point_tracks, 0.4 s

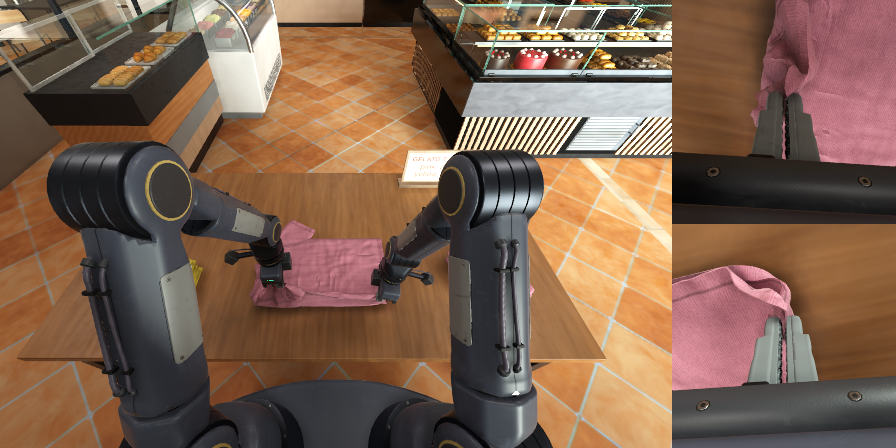R 128 210 794, -13 65 75, -12 74 -67, 3. L -154 159 746, 3 66 75, -10 -74 66, 2. Base. Head 0 49. Camera 1593, 0 -66 -75
0: (390.5, 273.9, 0.704)
1: (379.1, 291.4, 0.802)
2: (378.9, 298.7, 0.786)
10: (269.7, 255.9, 0.657)
11: (278.9, 277.4, 0.754)
12: (278.6, 284.7, 0.739)
base: (0.000, 0.000, 0.000)
head: (0.000, 0.850)

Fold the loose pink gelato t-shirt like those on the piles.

0: (392.4, 271.7, 0.718)
1: (379.8, 289.3, 0.815)
2: (377.7, 295.6, 0.800)
10: (270.1, 252.7, 0.691)
11: (280.3, 273.5, 0.788)
12: (281.8, 280.0, 0.774)
head: (0.002, 0.850)
